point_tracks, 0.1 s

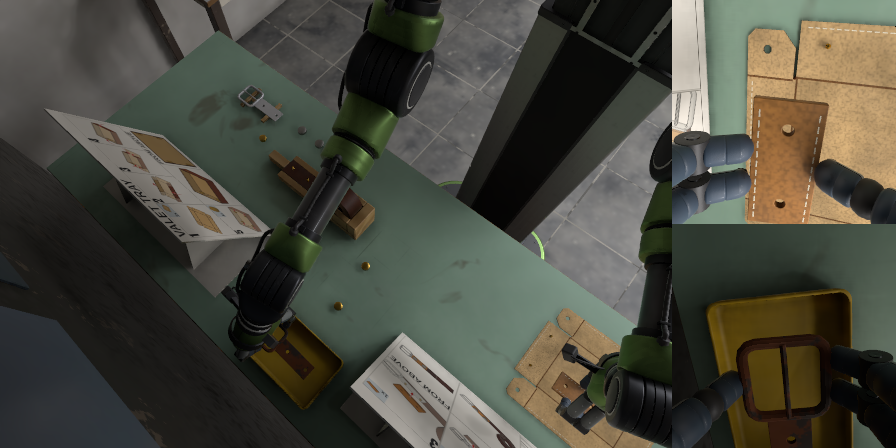R -129 211 818, 5 35 93, 68 -70 23, 51, tips 0 -33 145, 12 35 147, -12 35 147. L 415 299 737, -5 53 85, 68 -61 42, 34, tips 0 25 129, 12 -25 131, -12 -26 131. Base. Camera 903, -6 -38 -92
0: (253.8, 324.8, 0.706)
1: (254.5, 346.9, 0.810)
2: (281.0, 318.9, 0.826)
3: (0.000, -0.033, 0.145)
4: (0.012, 0.035, 0.147)
5: (-0.012, 0.035, 0.147)
10: (617.7, 381.0, 0.635)
11: (581.8, 383.9, 0.748)
12: (568.1, 408.0, 0.726)
13: (0.000, 0.025, 0.129)
14: (0.012, -0.025, 0.131)
15: (-0.012, -0.026, 0.131)
base: (0.000, 0.000, 0.000)

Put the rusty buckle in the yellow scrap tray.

0: (256.6, 327.0, 0.715)
1: (259.9, 345.8, 0.821)
2: (280.4, 323.6, 0.834)
3: (0.000, -0.012, 0.140)
4: (0.012, 0.016, 0.143)
5: (-0.012, 0.016, 0.143)
10: (617.8, 380.9, 0.635)
11: (580.0, 387.1, 0.745)
12: (570.2, 404.5, 0.729)
13: (0.000, 0.022, 0.127)
14: (0.012, -0.022, 0.130)
15: (-0.012, -0.023, 0.131)
